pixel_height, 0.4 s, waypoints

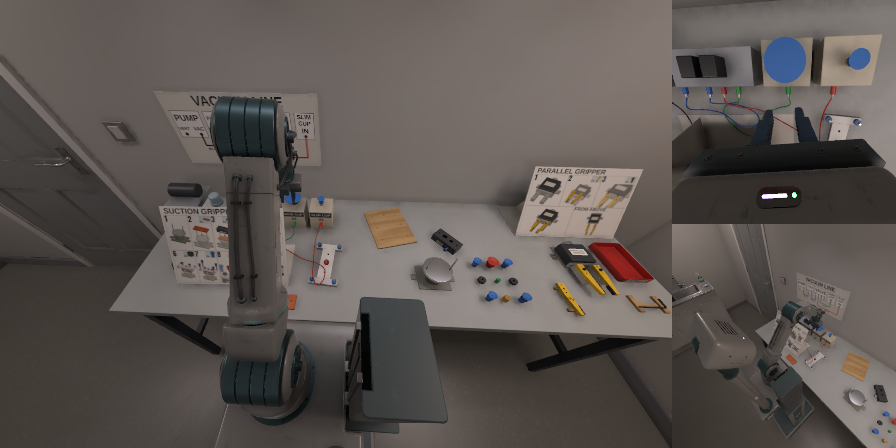R -184 581 641, -8 98 17, 100 8 3, 31. Base. Head -87 48. Camera 790, 0 75 66, 100 0 0

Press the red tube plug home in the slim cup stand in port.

R315218100509507493500 B500500500 E500500
